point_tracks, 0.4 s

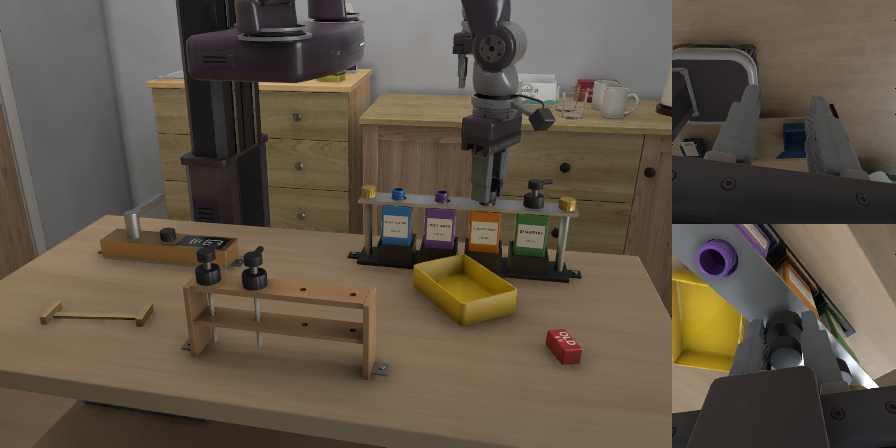R 241 -53 962, 2 92 39, 69 -29 66, 29. L 344 -357 1530, 2 93 38, 89 15 -42, 39. Base. Camera 453, -2 -93 -38
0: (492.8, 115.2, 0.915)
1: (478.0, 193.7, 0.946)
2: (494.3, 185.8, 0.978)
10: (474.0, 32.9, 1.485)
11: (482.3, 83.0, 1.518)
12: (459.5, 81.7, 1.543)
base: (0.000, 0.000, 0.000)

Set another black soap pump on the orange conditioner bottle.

0: (492.6, 117.5, 0.916)
1: (476.8, 194.9, 0.951)
2: (493.8, 188.6, 0.977)
10: (474.2, 33.0, 1.485)
11: (482.5, 83.1, 1.518)
12: (459.7, 81.8, 1.543)
